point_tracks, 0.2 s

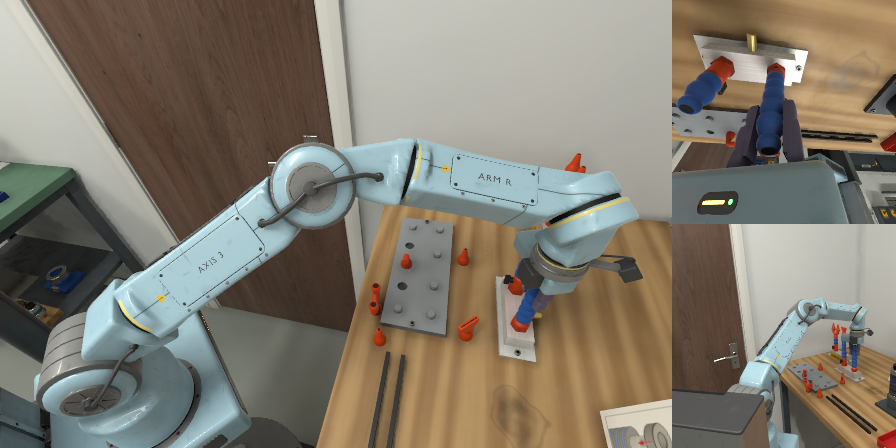R 323 122 544, 12 72 68, 6 68 -73, 24. Camera 633, -12 -72 -69
0: (562.5, 249.3, 0.462)
1: (530.6, 288.3, 0.560)
2: (544.4, 311.8, 0.528)

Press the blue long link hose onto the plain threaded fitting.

0: (561.9, 250.3, 0.464)
1: (533.9, 295.2, 0.553)
2: (540.1, 305.7, 0.538)
